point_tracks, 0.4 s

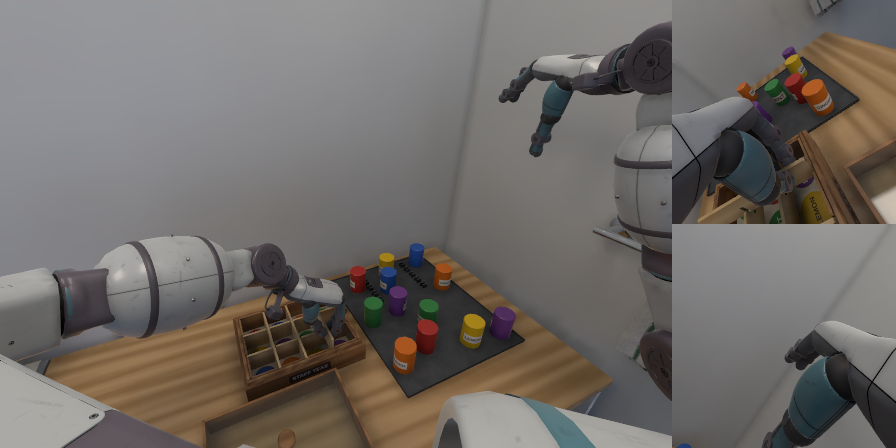R 374 -208 620, -4 45 89, -12 -89 44, 119, tips 21 -14 152, 30 130 154, 6 130 155. L -21 250 739, 8 85 51, -91 27 -31, 0, tips 21 -48 152, 34 -67 154, 8 -68 154. Base. Camera 663, -3 -88 -48
0: (563.9, 64.5, 0.513)
1: (536.1, 145.9, 0.589)
2: (508.8, 94.5, 0.651)
3: (0.021, -0.014, 0.152)
4: (0.030, 0.130, 0.154)
5: (0.006, 0.130, 0.155)
10: (321.2, 290.3, 0.677)
11: (322.4, 329.3, 0.736)
12: (330.1, 326.2, 0.742)
13: (0.021, -0.048, 0.152)
14: (0.034, -0.067, 0.154)
15: (0.008, -0.068, 0.154)
base: (0.000, 0.000, 0.000)

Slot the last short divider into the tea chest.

0: (563.6, 64.7, 0.513)
1: (535.9, 146.0, 0.589)
2: (508.7, 94.6, 0.651)
10: (321.9, 301.1, 0.692)
11: (322.7, 338.6, 0.751)
12: (330.8, 335.3, 0.757)
13: (0.021, -0.046, 0.152)
14: (0.034, -0.068, 0.154)
15: (0.009, -0.069, 0.154)
